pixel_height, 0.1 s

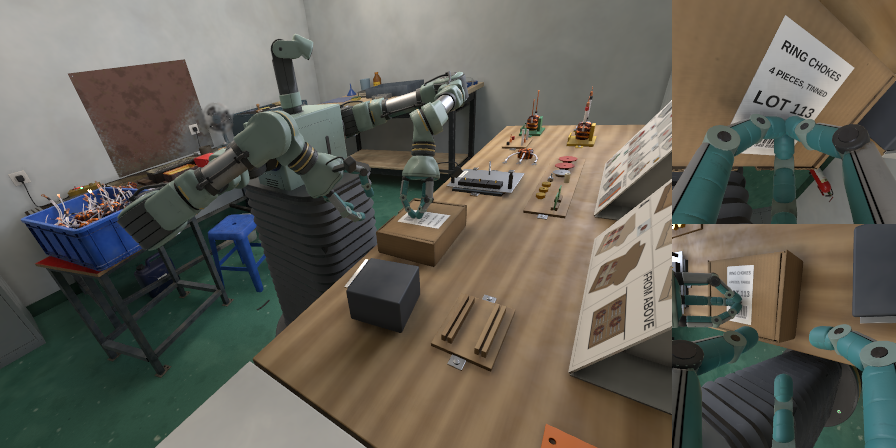R 3 288 638, 57 79 23, -73 62 -29, 50, tips 0 -33 147, 28 16 147, -28 16 147. L 155 395 763, -22 91 -35, 40 -25 -88, 0, tips 0 9 145, 6 -2 144, -7 -4 146. Base. Camera 472, -7 46 89, 99 16 0

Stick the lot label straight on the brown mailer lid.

R357203185500500500501t500500500i500500500m500500500 L408212075501500500501t500498499i499498500m505501499 B500500500
